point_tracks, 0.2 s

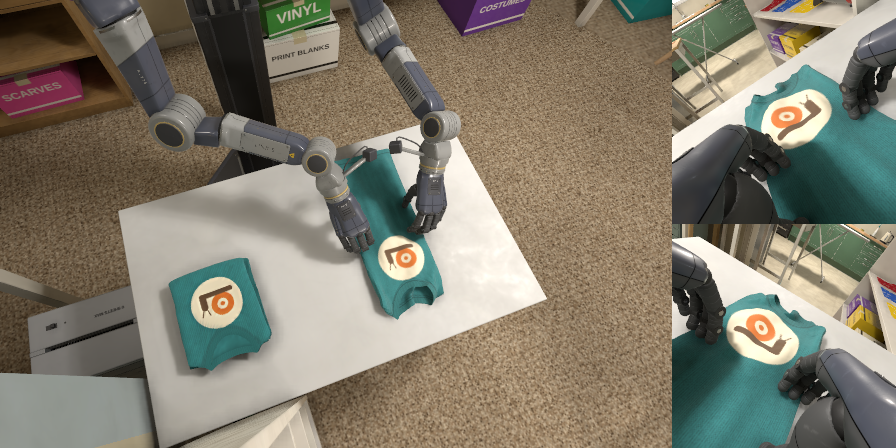R 61 16 973, 17 34 93, 41 83 -38, 54, tips 15 12 124, 21 81 125, 4 81 125, -13 82 121, -28 83 109. L 184 -19 992, -25 45 86, -18 -89 42, 53, tips 15 -13 125, 21 -81 126, 4 -81 126, -13 -81 122, -27 -84 109. Base. Camera 922, 4 -38 -92
0: (353.3, 212.0, 0.862)
1: (353.2, 217.3, 0.987)
2: (366.2, 242.3, 0.959)
3: (0.015, 0.012, 0.124)
4: (0.021, 0.081, 0.125)
5: (0.004, 0.081, 0.125)
6: (-0.013, 0.082, 0.121)
7: (-0.028, 0.083, 0.109)
10: (429.9, 190.5, 0.889)
11: (404.7, 202.6, 1.007)
12: (412.1, 228.3, 0.977)
13: (0.015, -0.013, 0.125)
14: (0.021, -0.081, 0.126)
15: (0.004, -0.081, 0.126)
16: (-0.013, -0.081, 0.122)
17: (-0.027, -0.084, 0.109)
base: (0.000, 0.000, 0.000)

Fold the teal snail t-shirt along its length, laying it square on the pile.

0: (352.9, 212.4, 0.866)
1: (352.8, 217.8, 0.991)
2: (365.7, 242.7, 0.964)
3: (0.015, 0.013, 0.124)
5: (0.004, 0.082, 0.125)
10: (429.9, 191.4, 0.892)
11: (404.7, 203.3, 1.010)
12: (412.1, 229.1, 0.980)
13: (0.014, -0.012, 0.125)
14: (0.021, -0.080, 0.126)
17: (-0.027, -0.084, 0.110)
